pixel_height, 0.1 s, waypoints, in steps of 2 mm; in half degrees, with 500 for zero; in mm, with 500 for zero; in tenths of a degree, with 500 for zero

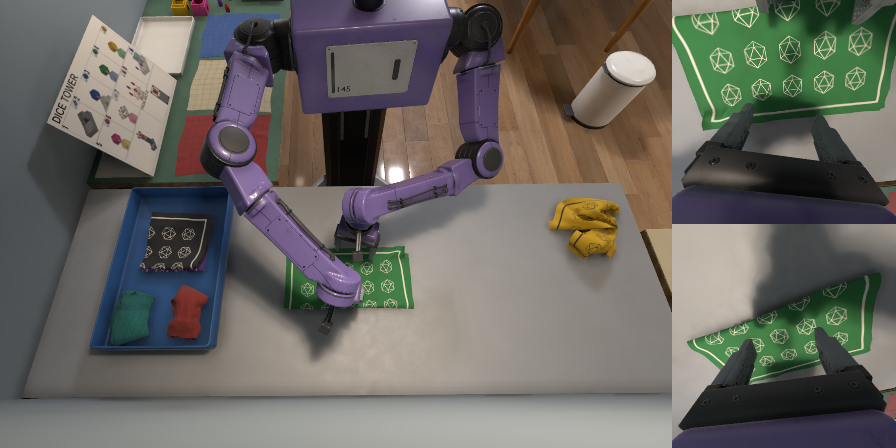R 2 900 218, 3 99 15, -99 0 17, 82. L 41 900 341, -4 99 -11, -96 -1 27, 82. Base. Camera 1757, -1 91 42, 100 1 0

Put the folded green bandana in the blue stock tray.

R343296427504493500499 L351249426503488499500 B500500500
